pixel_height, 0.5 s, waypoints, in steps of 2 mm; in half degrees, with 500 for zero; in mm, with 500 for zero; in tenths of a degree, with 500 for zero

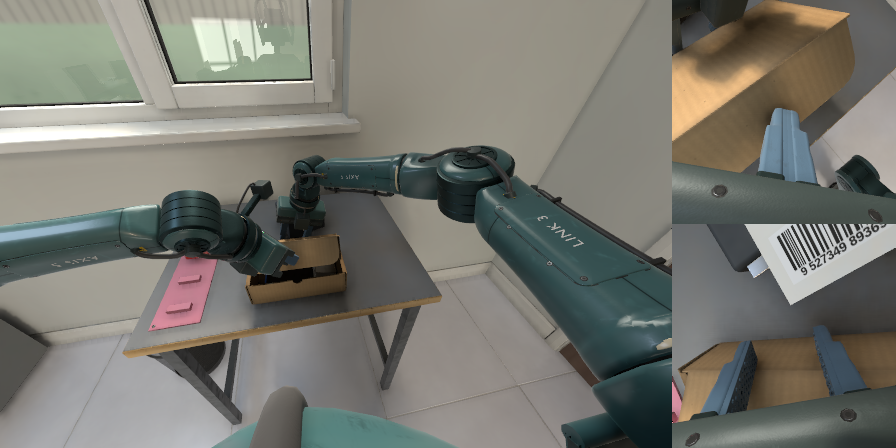R -113 417 474, -29 95 8, 94 27 21, 49. L -88 335 319, 40 79 47, 77 0 -64, 0. Base. Camera 1184, 0 62 79, 100 0 0

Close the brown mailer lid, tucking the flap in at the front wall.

R293237384 L292265408500500500500 B500500500
